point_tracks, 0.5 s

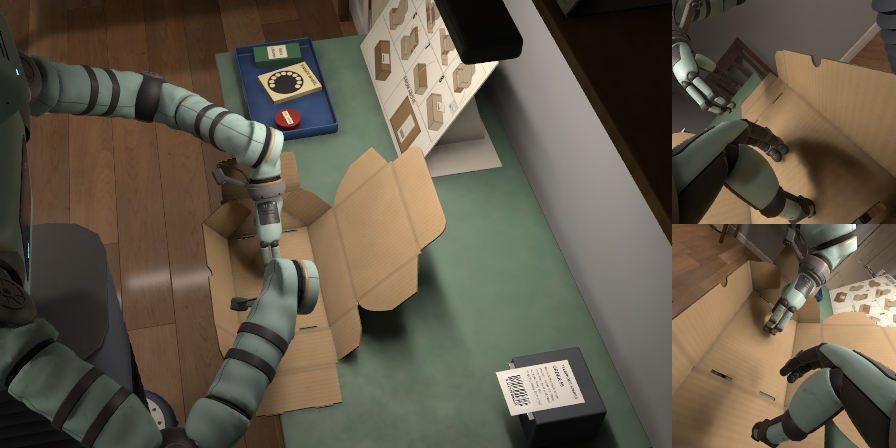R -67 147 1496, -3 72 69, 14 -68 72, 59, tips 12 4 104, 17 75 105, 3 76 106. L -119 58 1656, 1 66 75, -22 -73 65, 54, tips 11 -4 104, 17 -71 105, 3 -71 104. Base. Camera 2095, -1 -66 -75
0: (292.7, 262.9, 1.414)
1: (288.7, 333.6, 1.468)
2: (297.2, 296.6, 1.525)
3: (0.012, 0.004, 0.104)
4: (0.017, 0.075, 0.105)
5: (0.003, 0.076, 0.106)
10: (263.5, 210.4, 1.566)
11: (264.6, 240.4, 1.680)
12: (271.9, 271.8, 1.632)
13: (0.011, -0.004, 0.104)
14: (0.017, -0.071, 0.105)
15: (0.003, -0.071, 0.104)
base: (0.000, 0.000, 0.000)

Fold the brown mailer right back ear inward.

0: (347.0, 282.1, 1.371)
1: (327.2, 354.7, 1.419)
2: (349.8, 323.2, 1.475)
3: (0.013, 0.003, 0.104)
5: (0.003, 0.075, 0.106)
10: (263.7, 213.6, 1.573)
11: (265.0, 244.1, 1.685)
12: (271.7, 273.5, 1.640)
13: (0.013, -0.010, 0.105)
15: (0.003, -0.072, 0.105)
